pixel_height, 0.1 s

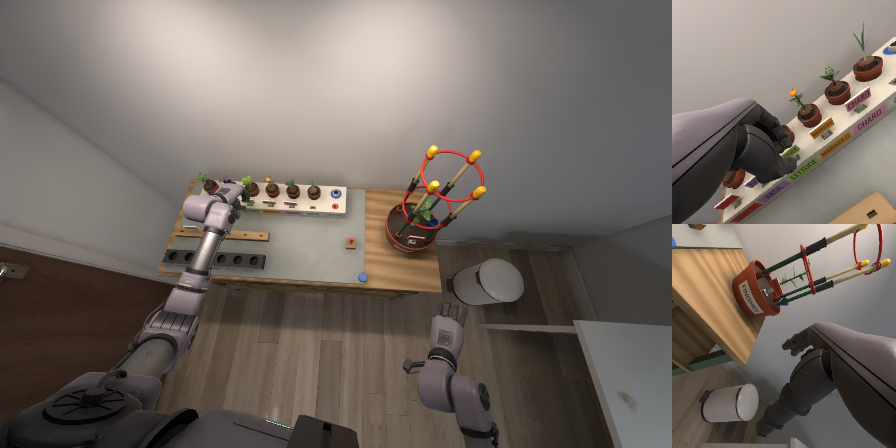R 333 753 -14, 55 83 11, 12 -21 97, 96, tips 15 -12 123, 26 105 124, 5 106 125, -16 106 122, -40 102 103. L -349 754 411, 2 99 10, -16 10 -98, 14, tips 15 -32 124, 22 -62 126, 5 -61 125, -11 -40 66, -27 -37 59. Base. Camera 923, 0 92 40, 100 0 0

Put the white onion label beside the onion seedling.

R444325171500500500500 L229207161499500500501t500501500i500500500m500500500r500500500l500500499 B500500500
